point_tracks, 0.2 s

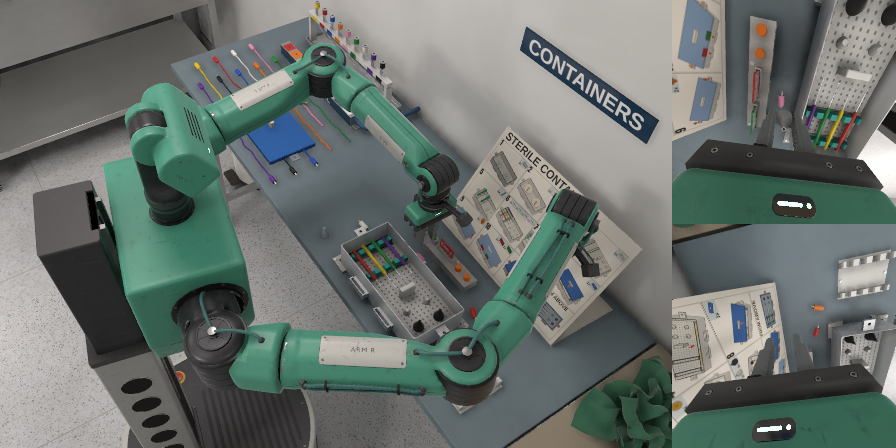R 433 110 1318, 0 63 77, -85 41 -33, 27. L 211 29 1489, -1 63 77, -85 40 -34, 24. Base. Camera 1274, 0 -63 -77
0: (558.2, 240.7, 1.225)
1: (550.8, 271.0, 1.326)
2: (534.2, 280.7, 1.310)
10: (431.0, 201.7, 1.396)
11: (417.0, 239.1, 1.481)
12: (431.9, 231.5, 1.496)
base: (0.000, 0.000, 0.000)

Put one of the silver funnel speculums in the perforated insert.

0: (558.3, 240.7, 1.225)
1: (550.9, 271.0, 1.326)
2: (534.3, 280.7, 1.310)
10: (433.4, 220.1, 1.363)
11: (423.2, 255.2, 1.452)
12: (430.2, 251.5, 1.459)
